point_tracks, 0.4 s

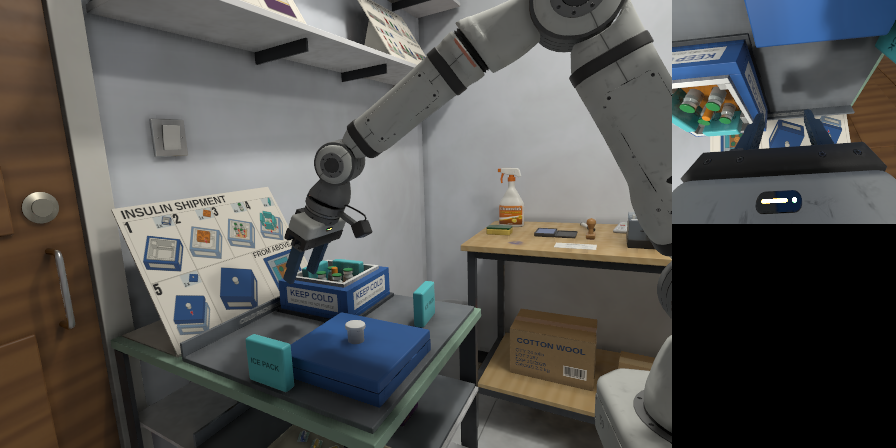R -64 89 751, -32 86 40, -56 17 -81, 56. Camera 333, -7 -98 -17
0: (320.2, 214.9, 0.702)
1: (313.2, 265.0, 0.782)
2: (287.4, 275.8, 0.720)

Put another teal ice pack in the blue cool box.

0: (312.4, 225.6, 0.600)
1: (302.2, 283.0, 0.674)
2: (277.0, 294.5, 0.624)
